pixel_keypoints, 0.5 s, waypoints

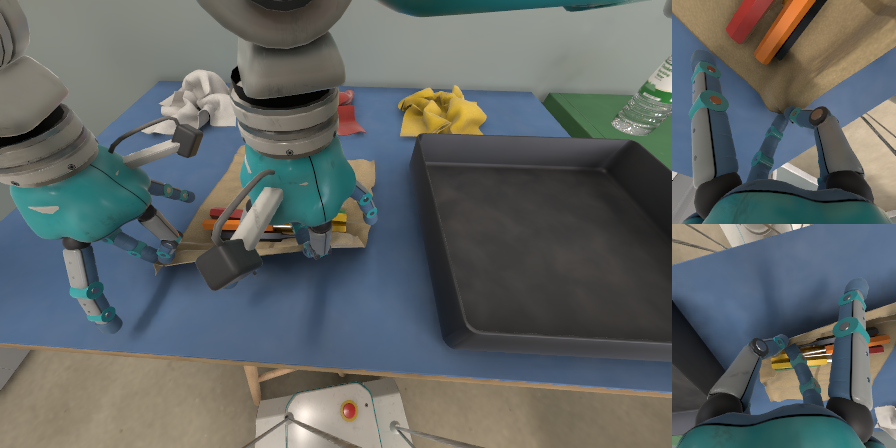R -28 21 260, 0 63 78, -49 -68 55, 0, tips 0 -2 123, 81 0 120, 0 9 124, -75 0 122. L -201 33 283, 1 62 78, 100 7 -7, 0, tips 0 10 123, 85 0 117, 0 -3 124, -76 0 121. Base. Head -9 52. Camera 277, 0 -62 -79

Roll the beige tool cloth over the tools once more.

R464296554481481538471464534t500515490i504500497m500476485r500500500 L234357507330504506313503503t500486492i501500500m500521485r500500500 B500500500
